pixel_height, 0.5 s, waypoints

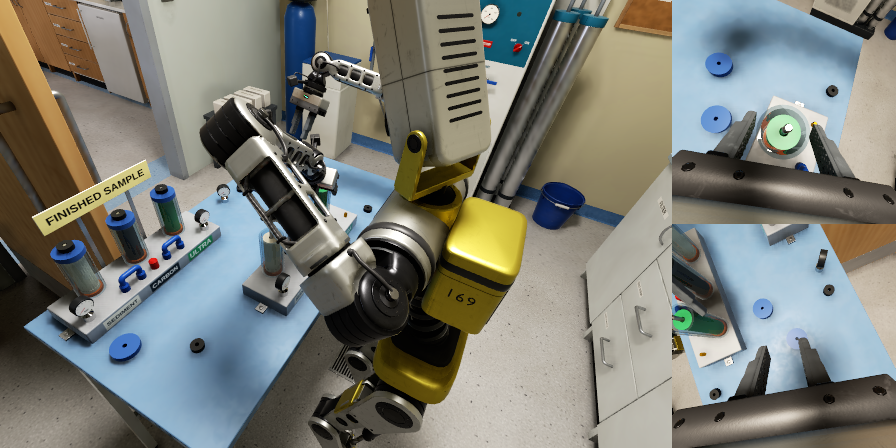R -76 497 988, -30 88 -37, -78 0 63, 36. L 5 566 799, 19 79 59, 95 0 -30, 67. Base. Camera 717, 5 66 75, 100 -8 0

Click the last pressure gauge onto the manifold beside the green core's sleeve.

R268146181495517504500 L309177209496491501500 B500500500
